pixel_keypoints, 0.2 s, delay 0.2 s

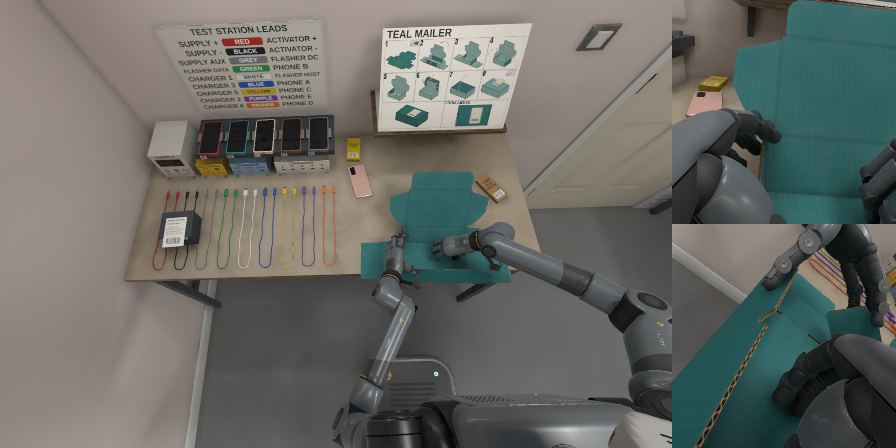R 397 118 1139, 4 39 92, -99 -8 7, 40, tips 17 19 124, 26 75 125, 6 75 124, -15 76 121. L 259 109 1101, 67 0 74, 28 93 -25, 96, tips 18 21 118, 30 -116 116, 6 -119 116, -19 -115 117. Base. Camera 1940, -3 -41 -91

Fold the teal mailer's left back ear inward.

R619532505619551504599547505t501497500i500500500m500500501r500500500 L556556497580577496569529498t499497501i500500500m500501501r500500500 B500500500
